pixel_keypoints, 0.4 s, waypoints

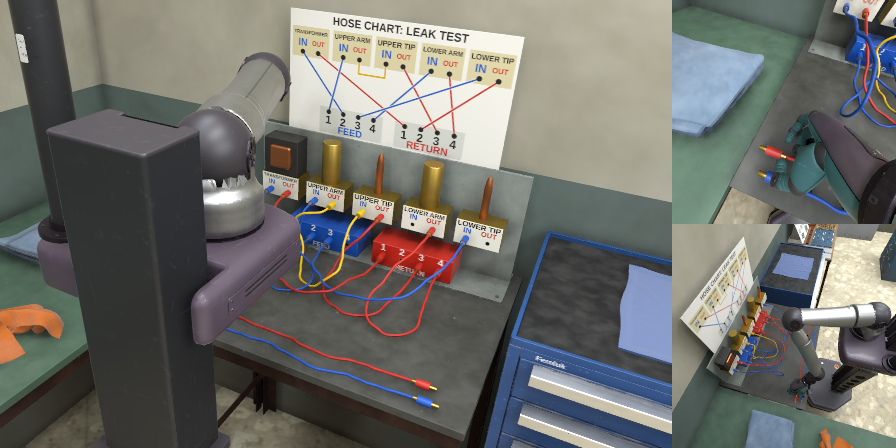R -379 146 1335, -51 74 43, 40 -24 88, 15, tips 17 26 107, 17 68 108, 6 43 74, -10 40 65, -22 39 60. Base. Camera 802, 5 -88 -47

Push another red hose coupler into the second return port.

R352549514327609516338601515t500500500i500500500m500500500r500500500l501500499 B500500500
